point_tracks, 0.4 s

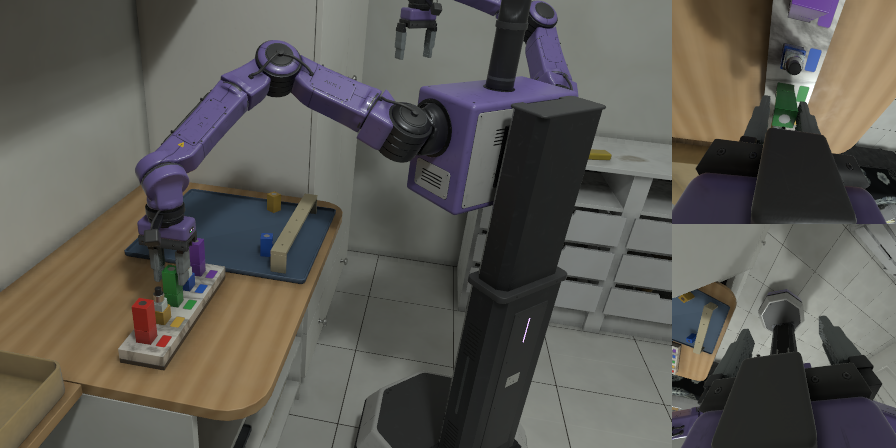R 222 -486 1588, -6 89 46, 84 -20 51, 94. L -321 99 1085, -6 88 46, 98 13 -13, 39. Base. Camera 704, 6 -89 -46
0: (418.4, 8.2, 1.533)
1: (397.2, 53.8, 1.559)
2: (427.8, 51.9, 1.617)
10: (165.4, 219.3, 1.029)
11: (184.7, 276.1, 1.081)
12: (156.4, 271.7, 1.089)
base: (0.000, 0.000, 0.000)

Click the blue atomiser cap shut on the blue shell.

0: (418.6, 8.3, 1.533)
1: (397.4, 53.9, 1.560)
2: (428.0, 52.0, 1.617)
10: (165.9, 214.6, 1.026)
11: (185.0, 272.0, 1.077)
12: (156.6, 267.5, 1.085)
